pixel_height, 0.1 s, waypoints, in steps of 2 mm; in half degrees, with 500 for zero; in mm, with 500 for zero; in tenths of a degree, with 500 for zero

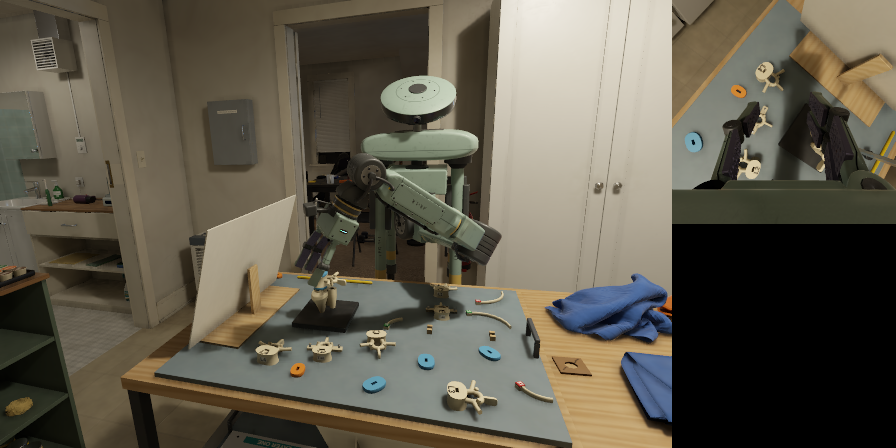R -68 300 795, -52 86 0, -31 -19 93, 62. Base. Camera 1355, -1 24 97, 100 4 0

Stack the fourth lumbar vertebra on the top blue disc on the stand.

R298284515454560493500 B501500500
